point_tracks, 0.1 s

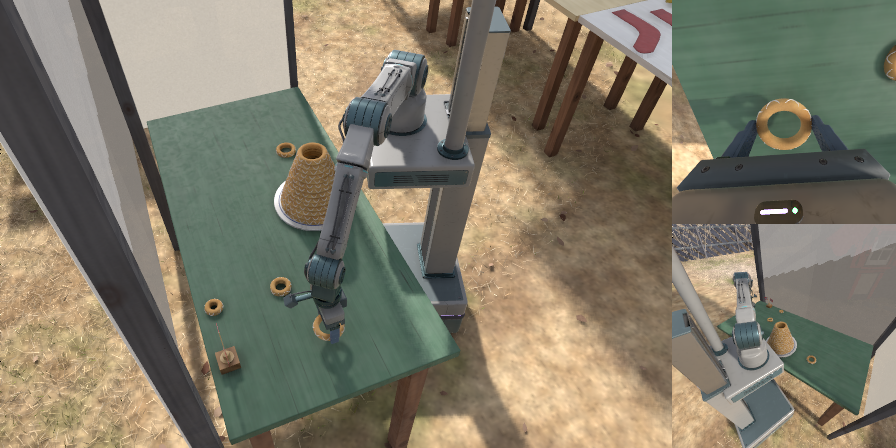R -20 252 1316, 1 67 75, -37 -69 62, 78. Base. Camera 1207, 0 -66 -75
0: (326.0, 296.7, 1.227)
1: (334.3, 339.6, 1.286)
2: (320.3, 308.1, 1.347)
base: (0.000, 0.000, 0.000)

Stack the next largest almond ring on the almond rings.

0: (323.8, 272.8, 1.231)
1: (332.0, 316.2, 1.291)
2: (318.5, 286.4, 1.350)
